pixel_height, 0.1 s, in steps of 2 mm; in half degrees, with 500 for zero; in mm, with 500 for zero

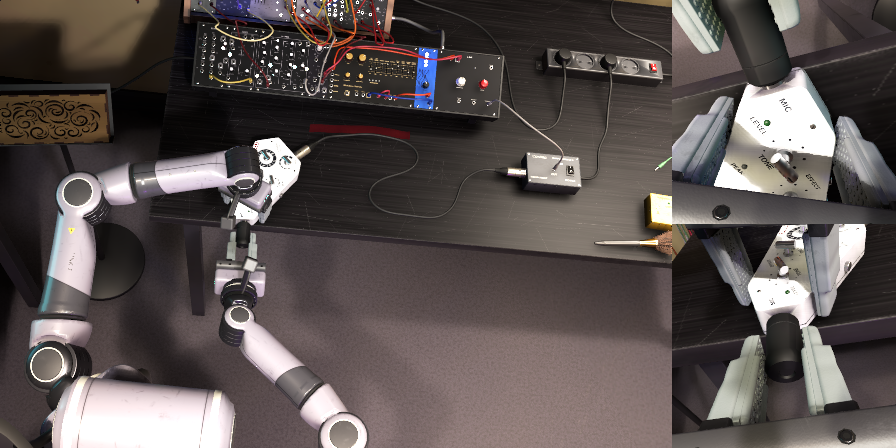R 3 1573 674, 1 31 95, 100 1 -2, 29. L 8 1575 755, 6 99 9, -88 1 48, 73. Camera 2347, 11 90 41, 99 -12 0

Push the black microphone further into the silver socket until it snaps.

R242238387500500500472 L246205386500500500490
